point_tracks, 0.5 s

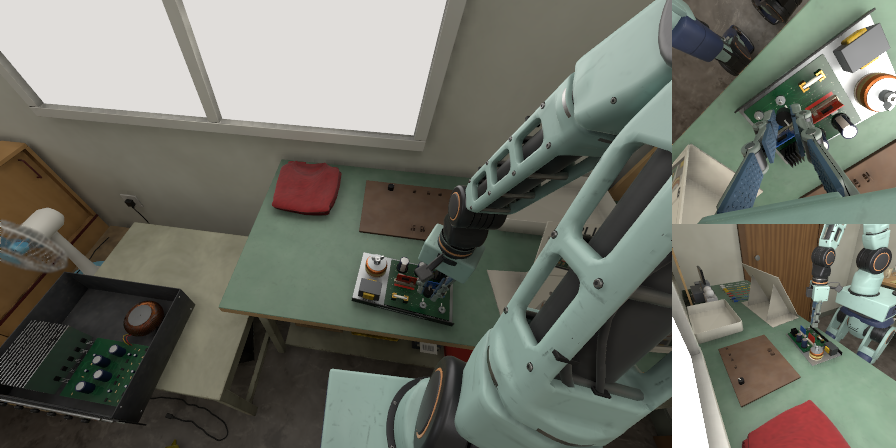R 216 150 656, 0 63 78, -81 -46 37, 20. Base. Camera 696, 0 -63 -78
0: (444.3, 261.1, 0.562)
1: (437.0, 293.0, 0.648)
2: (420.9, 283.7, 0.663)
base: (0.000, 0.000, 0.000)

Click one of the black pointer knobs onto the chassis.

0: (443.9, 266.0, 0.564)
1: (434.5, 296.2, 0.652)
2: (422.8, 289.4, 0.663)
